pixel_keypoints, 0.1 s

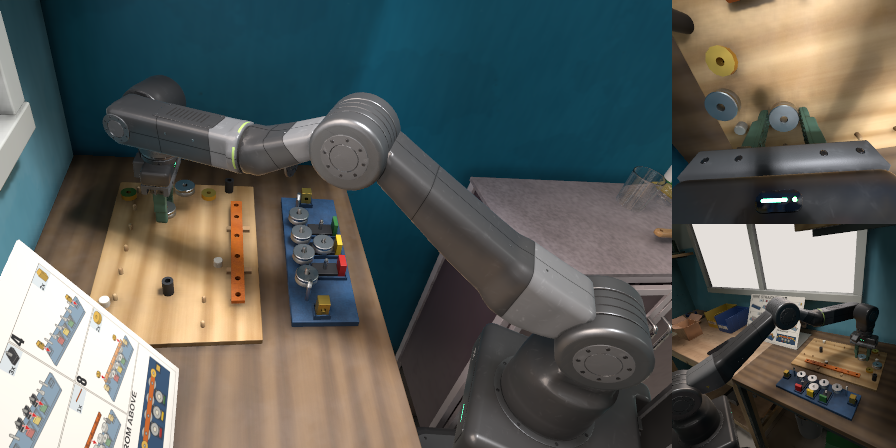R -331 -31 935, -16 75 64, 5 66 -75, 41. Base. Camera 1509, 17 -75 -64

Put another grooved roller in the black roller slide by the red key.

R325397500331468486328482514 B500500500
